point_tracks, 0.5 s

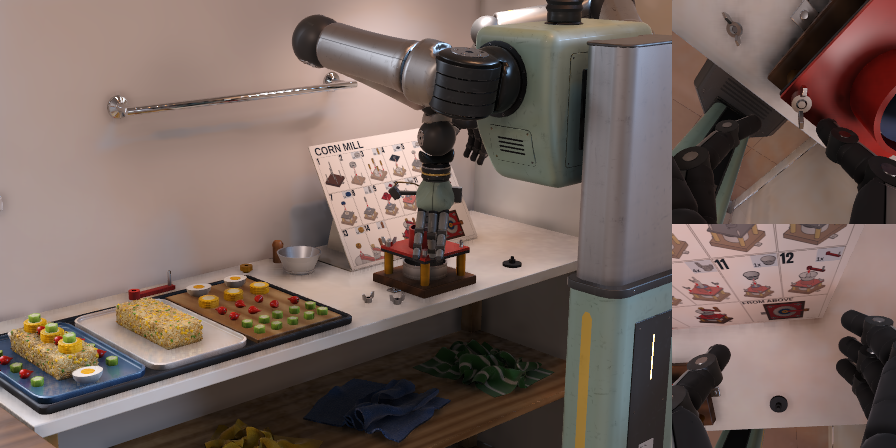R 293 -158 2650, -16 89 43, 76 -17 63, 91, tips 0 -55 145, 23 54 147, 0 54 147, -23 54 147. L 204 49 2296, 0 96 26, 21 -26 94, 46, tips 0 37 145, 23 -103 129, 0 -27 147, -23 -103 129. Base. Camera 748, 0 -97 -26
0: (468.2, 110.1, 2.598)
1: (441.4, 160.0, 2.615)
2: (473.5, 153.9, 2.685)
3: (0.000, -0.055, 0.145)
4: (0.023, 0.054, 0.147)
5: (0.000, 0.054, 0.147)
6: (-0.023, 0.054, 0.147)
10: (434.6, 190.5, 2.264)
11: (435.6, 242.5, 2.327)
12: (431.4, 251.3, 2.265)
13: (0.000, 0.037, 0.145)
14: (0.023, -0.103, 0.129)
15: (0.000, -0.027, 0.147)
16: (-0.023, -0.103, 0.129)
base: (0.000, 0.000, 0.000)

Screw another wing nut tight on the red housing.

0: (468.8, 109.9, 2.597)
1: (441.8, 159.8, 2.614)
2: (474.1, 153.6, 2.684)
5: (0.000, 0.055, 0.147)
10: (430.2, 194.9, 2.232)
11: (430.9, 247.7, 2.292)
12: (427.7, 256.0, 2.237)
13: (0.000, 0.029, 0.145)
14: (0.023, -0.102, 0.129)
15: (0.000, -0.027, 0.146)
